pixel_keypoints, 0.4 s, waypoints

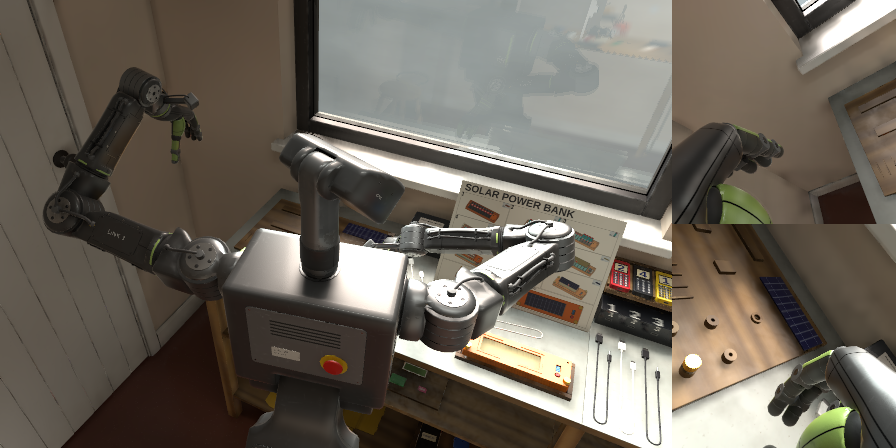R 150 125 1354, -3 77 63, -13 -63 77, 22, tips 15 28 125, 24 65 125, 7 65 125, -10 40 66, -22 39 60. L -370 -190 1217, -2 79 62, -24 59 -77, 96, tips 15 12 123, 21 -106 124, 4 -106 125, -13 -107 122, -28 -104 102. Base. Camera 1006, 3 -79 -62

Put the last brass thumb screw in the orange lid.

R531516518532573516524556518t500500500i500500500m500500500r500500500l500500500 L342316500 B500500500
